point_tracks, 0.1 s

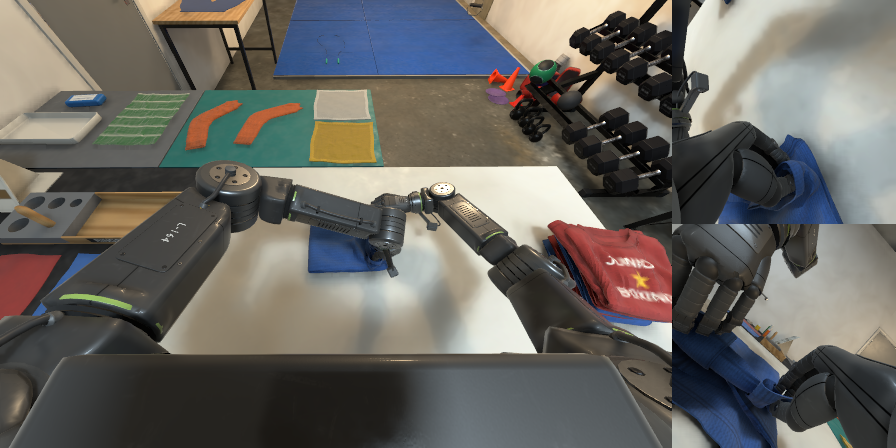R 119 -17 701, -60 44 67, -80 -32 -51, 5, tips 13 34 103, 17 51 105, 3 51 104, -11 47 102, -23 48 92. L 112 96 626, -43 49 76, -83 10 -54, 0, tips 13 -35 103, 17 -49 105, 3 -48 104, -11 -45 102, -24 -47 92. Base. Head 0 57. Camera 623, 0 -55 -84
0: (403.8, 197.7, 0.621)
1: (375.7, 218.8, 0.708)
2: (370.1, 216.2, 0.695)
3: (0.013, 0.034, 0.103)
4: (0.017, 0.051, 0.105)
5: (0.003, 0.051, 0.104)
6: (-0.011, 0.047, 0.102)
7: (-0.023, 0.048, 0.092)
10: (403.5, 238.6, 0.535)
11: (372.4, 258.1, 0.621)
12: (377.8, 256.8, 0.632)
13: (0.013, -0.035, 0.103)
14: (0.017, -0.049, 0.105)
15: (0.003, -0.048, 0.104)
16: (-0.011, -0.045, 0.102)
17: (-0.024, -0.047, 0.092)
base: (0.000, 0.000, 0.000)
head: (-0.001, 0.990)

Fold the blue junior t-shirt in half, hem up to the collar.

0: (403.2, 197.4, 0.620)
1: (376.9, 219.2, 0.710)
2: (369.6, 216.1, 0.695)
3: (0.012, 0.027, 0.104)
4: (0.017, 0.053, 0.105)
5: (0.003, 0.053, 0.105)
6: (-0.011, 0.053, 0.102)
7: (-0.023, 0.053, 0.092)
10: (403.3, 238.9, 0.535)
11: (371.5, 259.0, 0.619)
12: (379.8, 256.8, 0.635)
13: (0.013, -0.026, 0.105)
14: (0.018, -0.053, 0.106)
15: (0.004, -0.053, 0.105)
16: (-0.011, -0.053, 0.102)
17: (-0.023, -0.053, 0.092)
